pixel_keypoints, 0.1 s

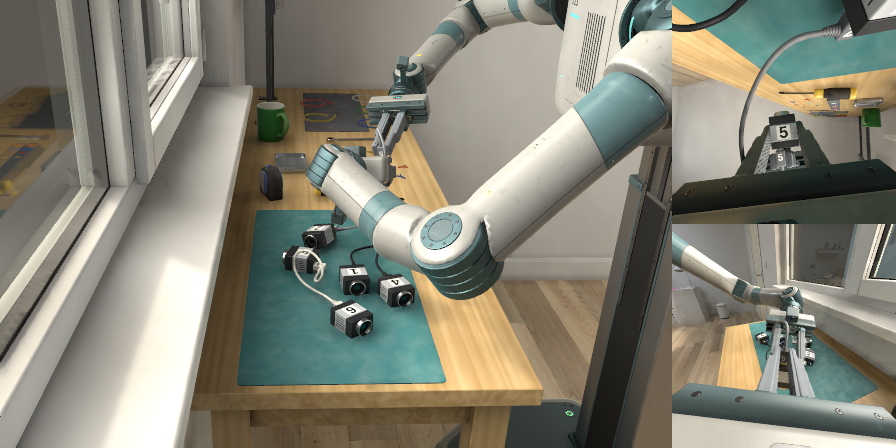R 94 -155 1406, -29 65 -70, -93 -2 37, 14. L 88 -106 1421, 37 -5 93, -93 -1 37, 44. Base. Camera 611, 3 -91 -42

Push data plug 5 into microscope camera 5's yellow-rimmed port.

R559339501550388504541389500 L522415498529417497554416500 B500500500
